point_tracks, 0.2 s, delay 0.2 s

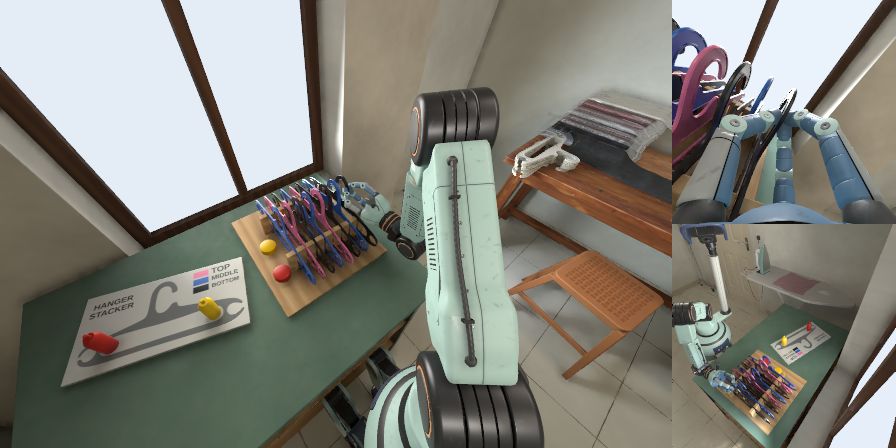R 40 -106 753, -67 -61 42, 74 -51 43, 1, tips 0 -12 146, 5 4 146, -6 4 145. Base. Camera 668, 0 -66 -75
0: (377.0, 211.6, 0.703)
1: (345.7, 190.0, 0.749)
2: (350.6, 186.9, 0.758)
3: (0.000, -0.012, 0.146)
4: (0.005, 0.004, 0.146)
5: (-0.006, 0.004, 0.145)
base: (0.000, 0.000, 0.000)

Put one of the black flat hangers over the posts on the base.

0: (378.8, 196.1, 0.662)
1: (345.7, 174.2, 0.708)
2: (350.6, 171.3, 0.717)
3: (0.000, 0.001, 0.140)
4: (-0.009, -0.006, 0.136)
5: (0.008, -0.005, 0.135)
